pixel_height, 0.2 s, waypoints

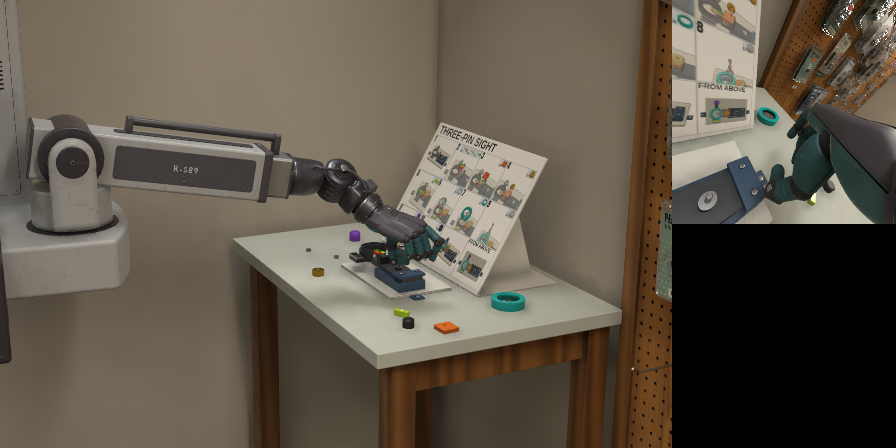R 161 660 2018, 31 95 6, 83 -24 -49, 23, tips 16 18 106, 16 78 105, 7 36 87, -9 32 78, -18 32 70. Base. Camera 733, 0 28 96, 100 0 0

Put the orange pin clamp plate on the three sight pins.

R425277061506518500499t500500500i500500500m500500499r500500499l500501500
